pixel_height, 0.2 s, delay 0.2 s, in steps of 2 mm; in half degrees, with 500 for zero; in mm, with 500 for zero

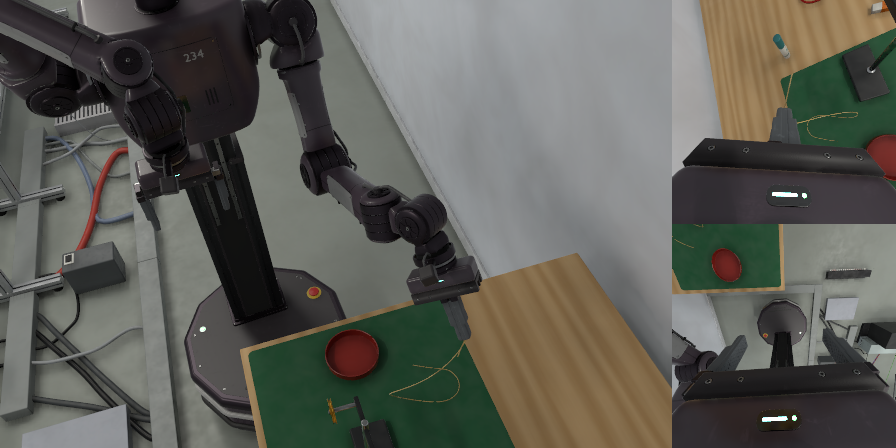R -328 787 761, 0 100 0, -95 0 -32, 110. L 119 953 600, 29 80 -52, -92 39 9, 0. Camera 1985, -7 74 67, 100 10 0

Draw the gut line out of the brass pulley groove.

R190211599 L471329513523560463501
